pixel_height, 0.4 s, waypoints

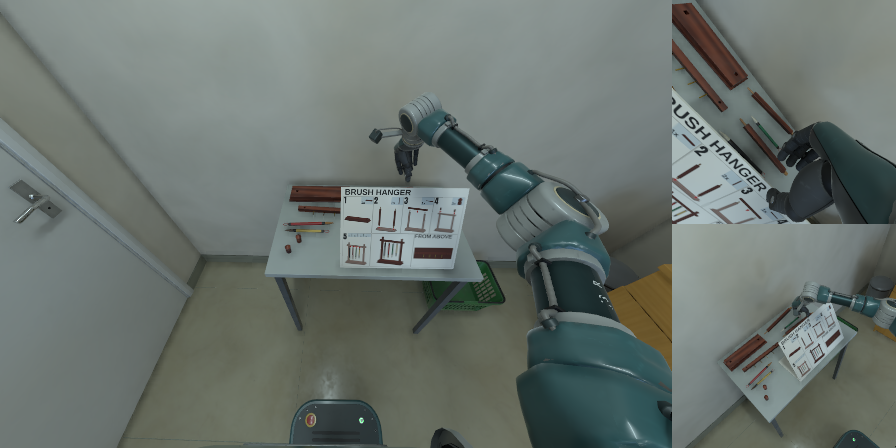R 216 431 580, 25 95 -19, -6 21 98, 37, tips 15 21 124, 21 73 125, 4 73 125, -12 73 122, -27 76 109. Base. Camera 743, 0 76 65, 100 0 0

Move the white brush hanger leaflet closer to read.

R410177308491505513501t500500500i500500500m500501500r500500500l500500500 B500500500
